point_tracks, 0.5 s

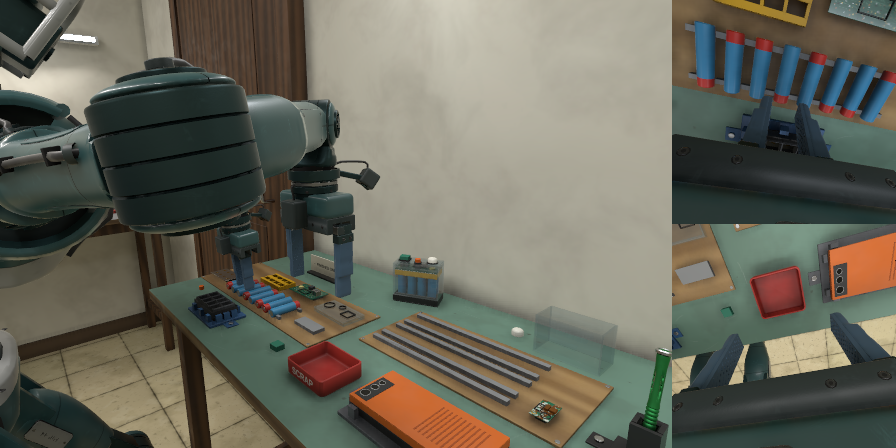R -25 74 564, 3 98 21, 62 15 -77, 99. L -202 127 885, 9 96 26, 63 14 -77, 27. Base. Camera 347, -3 -98 -21
0: (313.7, 191.2, 0.539)
1: (294.5, 266.0, 0.610)
2: (344.4, 287.0, 0.518)
10: (235.4, 228.4, 0.854)
11: (248.9, 283.1, 0.867)
12: (239.2, 277.7, 0.903)
base: (0.000, 0.000, 0.000)

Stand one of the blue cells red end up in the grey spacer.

0: (313.6, 191.4, 0.538)
1: (294.4, 266.2, 0.610)
2: (344.3, 287.2, 0.518)
10: (234.5, 231.4, 0.857)
11: (247.6, 285.3, 0.873)
12: (239.3, 280.6, 0.903)
